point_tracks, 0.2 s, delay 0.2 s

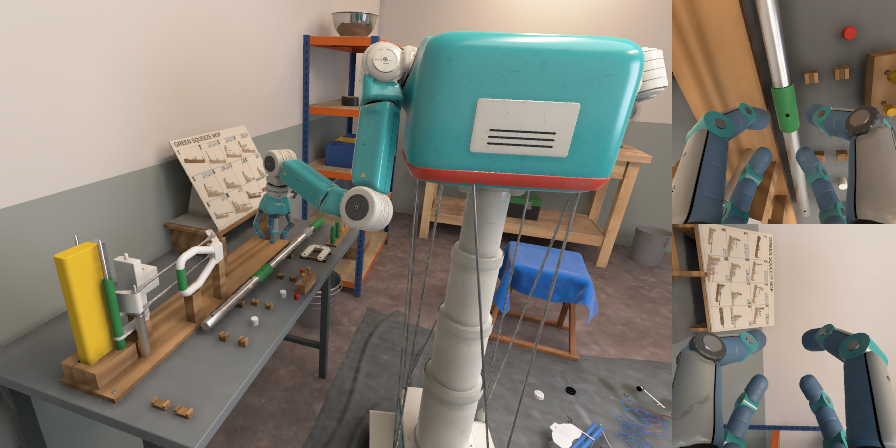R 278 -300 1180, -99 -6 11, 10 -91 39, 42, tips 0 -28 123, 28 0 123, 0 28 123, -28 0 123. L -183 32 1095, -18 90 41, 95 4 32, 40, tips 0 30 123, 24 0 124, 0 -23 124, -23 0 124. Base. Camera 584, 4 -93 -37
0: (466.5, 125.9, 1.167)
1: (426.0, 133.0, 1.168)
2: (426.1, 116.5, 1.192)
3: (0.000, -0.028, 0.123)
4: (0.028, 0.000, 0.123)
5: (0.000, 0.028, 0.123)
6: (-0.028, 0.000, 0.123)
10: (275.2, 194.9, 1.047)
11: (281.0, 234.5, 1.105)
12: (259.7, 233.8, 1.086)
13: (0.000, 0.030, 0.123)
14: (0.024, 0.000, 0.124)
15: (0.000, -0.023, 0.124)
16: (-0.023, 0.000, 0.124)
base: (0.000, 0.000, 0.000)

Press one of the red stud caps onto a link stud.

3: (0.000, -0.027, 0.123)
4: (0.027, 0.000, 0.123)
5: (0.000, 0.027, 0.123)
10: (295.2, 206.2, 1.094)
11: (301.8, 244.6, 1.142)
12: (286.7, 243.9, 1.139)
13: (0.000, 0.018, 0.122)
14: (0.015, 0.000, 0.121)
15: (0.000, -0.015, 0.121)
16: (-0.015, 0.000, 0.121)
